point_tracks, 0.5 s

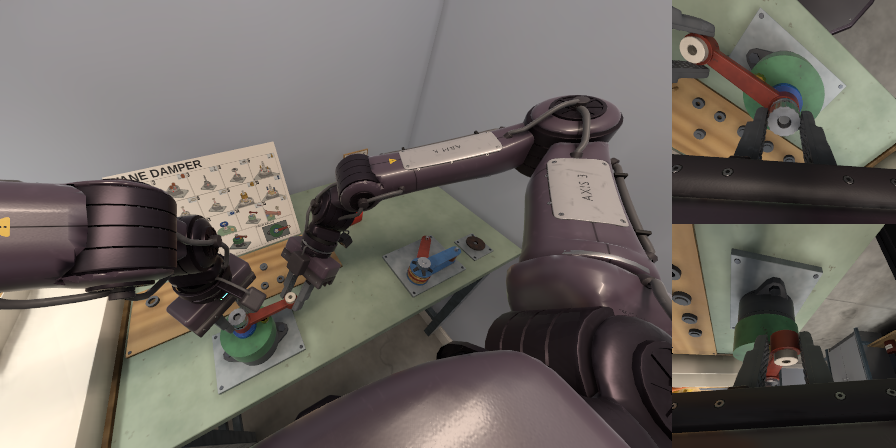R -92 156 470, -42 87 26, 73 50 -47, 29. L -183 169 411, 0 69 72, -49 63 -60, 31. Base. Camera 572, 0 -69 -73
0: (314.1, 249.2, 0.438)
1: (284.0, 289.7, 0.481)
2: (299.0, 305.1, 0.458)
10: (208.5, 282.7, 0.324)
11: (224.3, 327.9, 0.396)
12: (245.5, 303.5, 0.427)
base: (0.000, 0.000, 0.000)

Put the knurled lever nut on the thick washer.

0: (314.0, 249.2, 0.438)
1: (283.9, 289.7, 0.481)
2: (298.9, 305.1, 0.458)
10: (208.9, 283.0, 0.325)
11: (216.8, 325.7, 0.399)
12: (253.0, 306.1, 0.424)
